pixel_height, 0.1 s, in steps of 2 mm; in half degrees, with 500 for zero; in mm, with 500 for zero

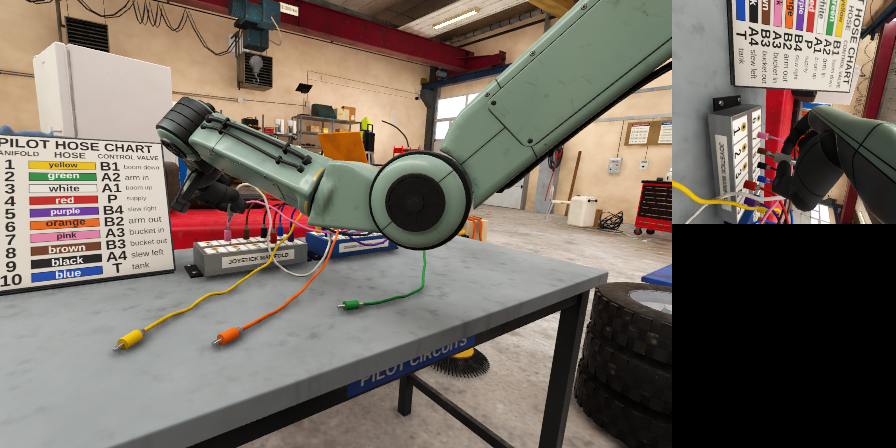R -214 105 717, 45 59 67, -81 -5 59, 2, tips 22 40 128, 26 68 130, 8 55 75, -14 52 67. Camera 1100, 1 18 98, 100 -4 0

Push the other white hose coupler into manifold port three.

R249206498518500488498t504521489i502481489m500500500r500500500
